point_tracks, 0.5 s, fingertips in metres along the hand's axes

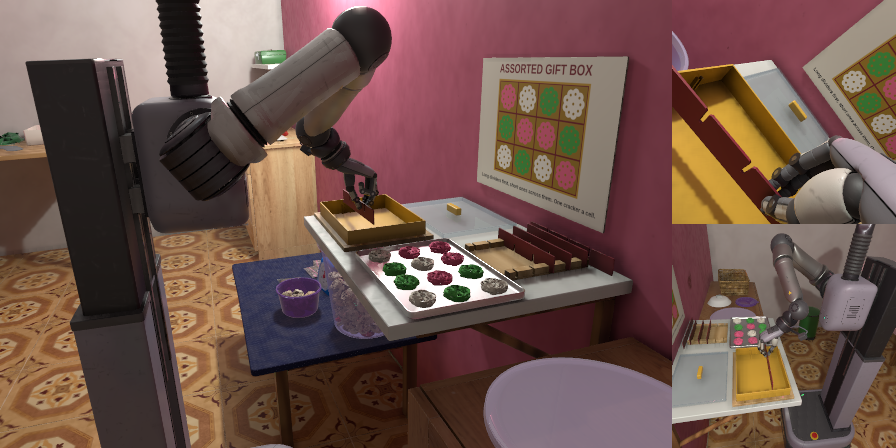R 56 -44 1092, 8 94 32, 95 -18 27, 0, tips 12 34 104, 20 46 105, 5 45 106, -9 35 50. Base. Camera 382, -4 -95 -32
0: (356.8, 148.8, 1.054)
1: (356.3, 203.8, 1.090)
2: (364.9, 202.3, 1.095)
3 thumb: (0.012, 0.034, 0.104)
4 index: (0.020, 0.046, 0.105)
5 middle: (0.005, 0.045, 0.106)
6 ring: (-0.009, 0.035, 0.050)
base: (0.000, 0.000, 0.000)

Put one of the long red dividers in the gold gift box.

0: (357.0, 151.4, 1.054)
1: (356.0, 205.9, 1.092)
2: (364.5, 204.5, 1.098)
3 thumb: (0.013, 0.039, 0.103)
4 index: (0.019, 0.044, 0.105)
5 middle: (0.005, 0.042, 0.103)
